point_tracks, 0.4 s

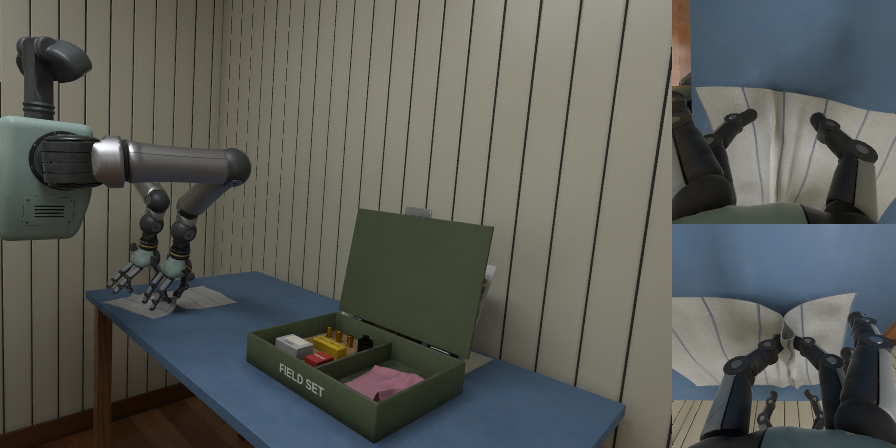R -528 238 1391, -25 93 26, -62 5 -78, 0, tips 0 -6 146, 23 77 146, 0 9 148, -23 78 145. L -675 218 1505, -25 94 25, 61 -5 79, 62, tips 0 41 145, 23 -102 129, 0 -39 146, -23 -102 129. Base. Camera 1266, 7 -99 -11
0: (177.1, 263.2, 1.360)
1: (174.1, 296.4, 1.399)
2: (168.4, 297.6, 1.384)
3: (0.000, -0.006, 0.146)
4: (0.023, 0.077, 0.146)
5: (0.000, 0.009, 0.148)
6: (-0.023, 0.078, 0.145)
10: (146.1, 253.9, 1.475)
11: (152.4, 283.6, 1.537)
12: (129.6, 287.4, 1.473)
13: (0.000, 0.041, 0.145)
14: (0.023, -0.102, 0.129)
15: (0.000, -0.039, 0.146)
16: (-0.023, -0.102, 0.129)
base: (0.000, 0.000, 0.000)

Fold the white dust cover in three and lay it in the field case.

0: (177.4, 265.5, 1.361)
1: (174.4, 298.6, 1.400)
2: (168.7, 299.8, 1.384)
3: (0.000, 0.011, 0.137)
5: (0.000, -0.016, 0.134)
6: (-0.023, 0.077, 0.145)
10: (145.7, 255.9, 1.476)
11: (150.2, 285.9, 1.533)
12: (131.2, 289.1, 1.479)
13: (0.000, 0.033, 0.145)
14: (0.023, -0.103, 0.130)
15: (0.000, -0.031, 0.146)
